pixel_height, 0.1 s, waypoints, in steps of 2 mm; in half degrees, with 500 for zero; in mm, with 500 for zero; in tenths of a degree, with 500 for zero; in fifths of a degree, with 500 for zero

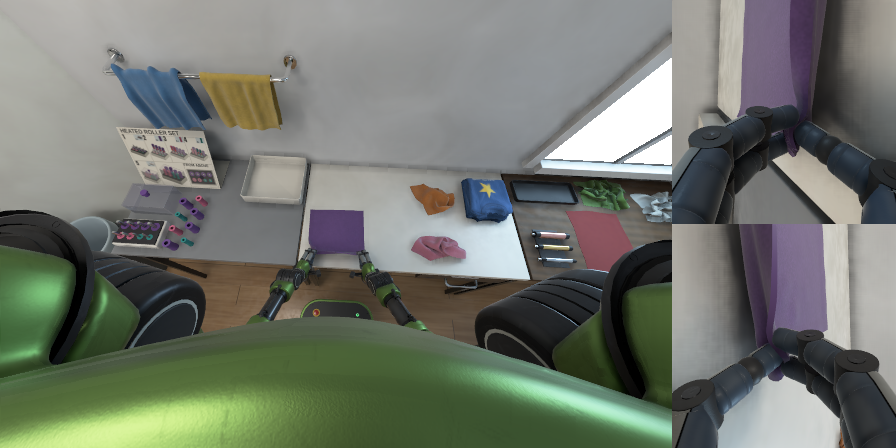R 113 1000 294, -22 46 86, 2 -88 47, 0, tips 0 -9 145, 12 0 146, -12 4 146. L -106 1001 304, 31 45 84, -3 88 -47, 0, tips 0 16 143, 12 1 145, -12 0 146. Base. Head 3 66. Camera 1826, 0 91 41, 100 0 0

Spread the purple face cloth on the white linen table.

R360253413500500500500t500525485i500481489m500482490 L312251413500500500500t500481491i500514491m500517489 B500500500
